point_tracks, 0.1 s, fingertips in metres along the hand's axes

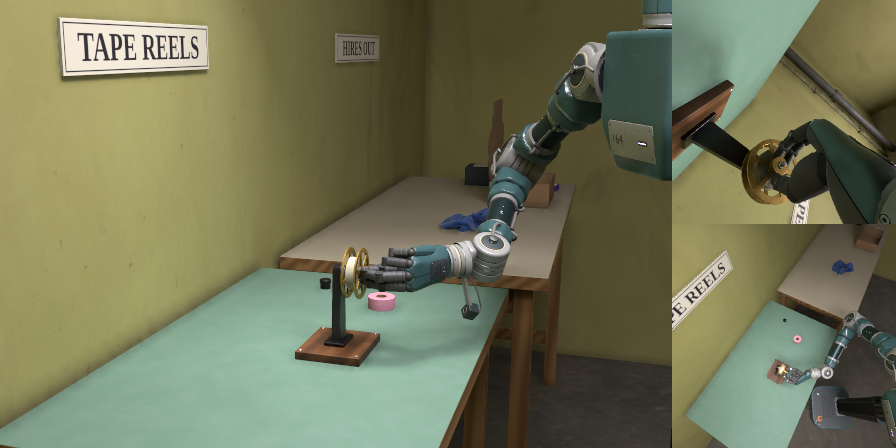R 60 88 1469, -95 -6 29, -30 23 -93, 18, tips 15 29 124, 24 63 125, 6 62 125, -10 43 56, -22 42 51. Base. Camera 541, 0 -98 -21
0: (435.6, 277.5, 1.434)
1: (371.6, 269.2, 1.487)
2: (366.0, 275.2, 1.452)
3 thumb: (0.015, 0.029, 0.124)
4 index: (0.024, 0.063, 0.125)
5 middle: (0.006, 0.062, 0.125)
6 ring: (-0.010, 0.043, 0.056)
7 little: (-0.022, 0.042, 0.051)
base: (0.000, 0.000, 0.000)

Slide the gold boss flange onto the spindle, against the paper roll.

0: (434.6, 277.2, 1.435)
1: (370.9, 268.5, 1.489)
2: (364.9, 274.9, 1.451)
4 index: (0.023, 0.065, 0.125)
5 middle: (0.006, 0.064, 0.125)
7 little: (-0.022, 0.042, 0.050)
